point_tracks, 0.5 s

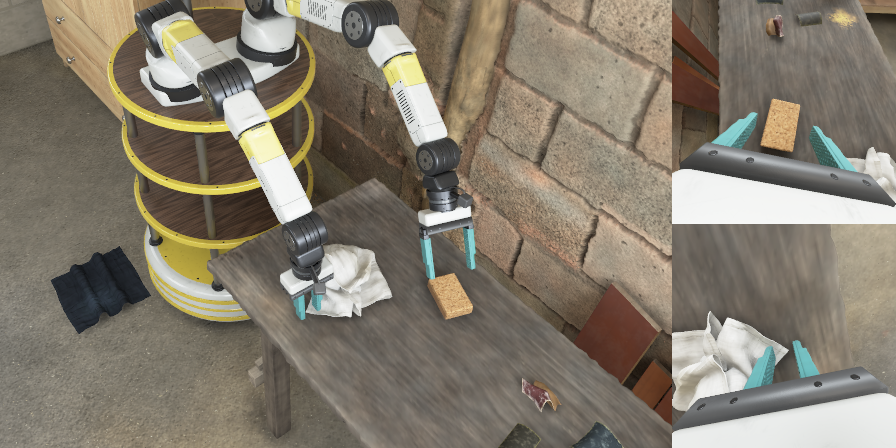R -63 194 1694, 0 67 74, -82 42 -38, 32. L 263 101 1691, 15 95 26, -95 21 -24, 90. Camera 1379, 3 -69 -73
0: (306.0, 275.3, 1.605)
1: (316.9, 302.3, 1.704)
2: (298.0, 312.9, 1.684)
10: (444.1, 217.0, 1.660)
11: (427.8, 272.5, 1.677)
12: (471.4, 261.7, 1.704)

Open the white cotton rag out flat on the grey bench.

0: (305.6, 274.5, 1.605)
1: (316.6, 301.6, 1.704)
2: (297.6, 312.2, 1.684)
10: (444.0, 217.0, 1.660)
11: (427.8, 272.6, 1.677)
12: (471.4, 261.8, 1.704)
